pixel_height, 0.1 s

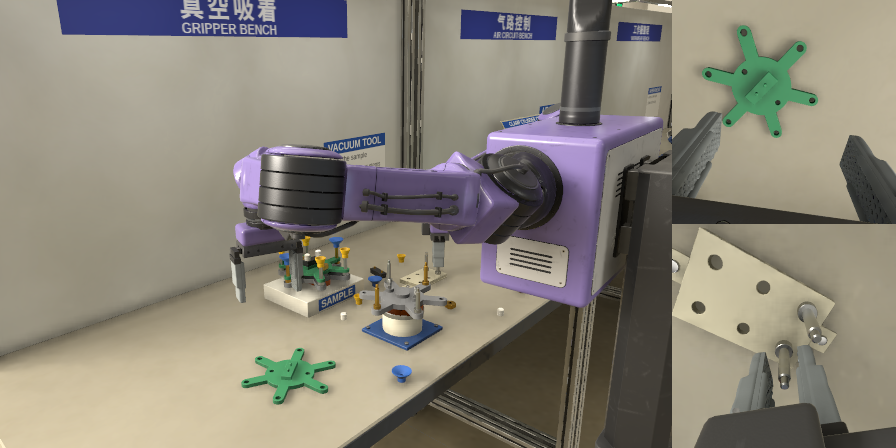R 267 534 1412, 1 100 0, 11 0 99, 23. L -131 388 908, 0 100 0, -91 0 -42, 94. Base. Camera 585, -1 29 96, 100 3 0

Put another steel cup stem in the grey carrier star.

R437260051500500501477 L268287197 B500500500
